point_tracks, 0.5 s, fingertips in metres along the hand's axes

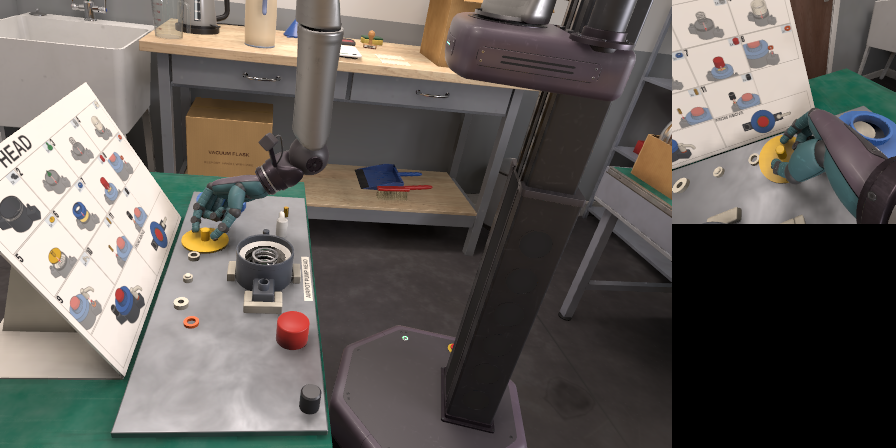R -240 10 890, -41 88 -23, -88 -32 35, 16, tips 15 25 124, 15 68 126, 7 44 74, -10 40 66, -21 40 59. Camera 512, 12 -86 -49
0: (235.4, 172.9, 0.917)
1: (213.2, 231.6, 0.884)
2: (198.1, 225.4, 0.896)
3 thumb: (0.015, 0.025, 0.124)
4 index: (0.015, 0.068, 0.126)
5 middle: (0.007, 0.044, 0.074)
6 ring: (-0.010, 0.040, 0.066)
7 little: (-0.021, 0.040, 0.059)

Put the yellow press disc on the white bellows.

0: (235.3, 172.8, 0.917)
1: (210.6, 230.5, 0.886)
2: (200.6, 226.4, 0.894)
3 thumb: (0.015, 0.032, 0.124)
4 index: (0.016, 0.057, 0.126)
7 little: (-0.021, 0.039, 0.059)
